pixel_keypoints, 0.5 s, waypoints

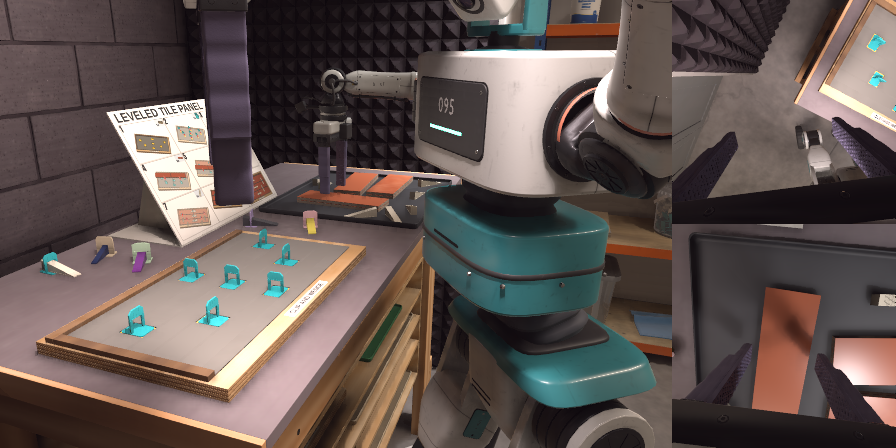R -7 -100 1374, 0 95 30, 42 -28 86, 86. L -84 -45 416, 0 95 31, -24 -30 92, 128. Base. Camera 1277, -1 -95 -31

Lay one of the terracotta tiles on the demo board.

R495384504487459507504446502 L381164500 B500500500
